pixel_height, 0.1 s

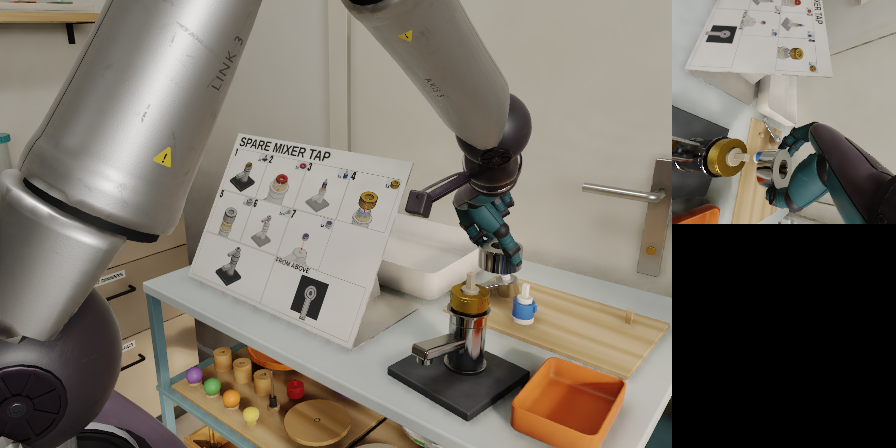R 218 284 725, 49 86 15, -28 0 96, 51, tips 15 11 125, 24 78 125, 6 77 126, -10 43 56, -22 42 51. Base. Camera 462, 0 32 95, 100 1 0

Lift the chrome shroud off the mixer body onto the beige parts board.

R525254152500505500485t501517499i499492499m500491498r500500500l501499500 B500500500
